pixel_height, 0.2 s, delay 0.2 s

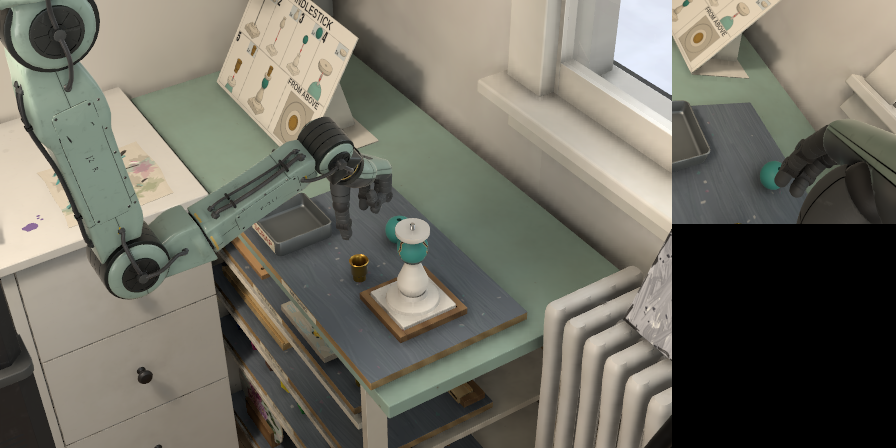R -17 1190 1542, 0 100 0, 49 -1 87, 64, tips 19 15 149, 31 97 150, 8 99 150, -13 49 78. Camera 1356, -3 62 79, 100 5 0

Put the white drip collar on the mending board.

R379192239499517501507t500496500i500504500m500503500r500500501
